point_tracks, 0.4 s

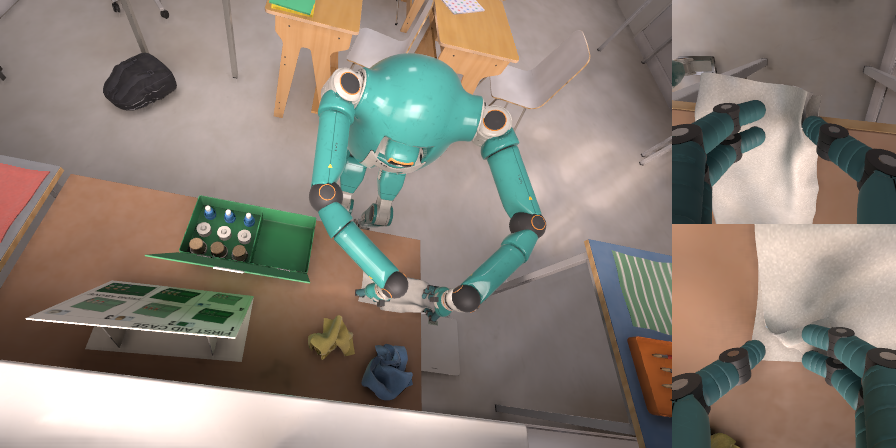R 113 240 1038, -18 34 92, 98 11 15, 28, tips 0 -23 145, 12 22 146, -12 22 147. L 314 272 1059, -16 30 94, -14 94 -32, 28, tips 0 23 146, 12 -22 147, -12 -22 147. Base. Camera 1028, 18 -43 -89
0: (380.0, 289.6, 0.927)
1: (361.8, 294.1, 1.034)
2: (375.5, 295.1, 1.042)
3: (0.000, -0.023, 0.145)
4: (0.012, 0.022, 0.146)
5: (-0.012, 0.022, 0.147)
10: (444.2, 300.3, 0.946)
11: (426.5, 309.8, 1.051)
12: (427.1, 295.4, 1.067)
13: (0.000, 0.023, 0.146)
14: (0.012, -0.022, 0.147)
15: (-0.012, -0.022, 0.147)
base: (0.000, 0.000, 0.000)

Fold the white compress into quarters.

0: (377.8, 288.9, 0.911)
1: (359.4, 293.6, 1.018)
2: (373.5, 294.7, 1.025)
3: (0.000, -0.024, 0.145)
4: (0.012, 0.021, 0.147)
5: (-0.012, 0.022, 0.146)
10: (453.9, 302.8, 0.927)
11: (431.2, 311.6, 1.030)
12: (434.1, 297.6, 1.047)
14: (0.012, -0.023, 0.147)
15: (-0.012, -0.023, 0.147)
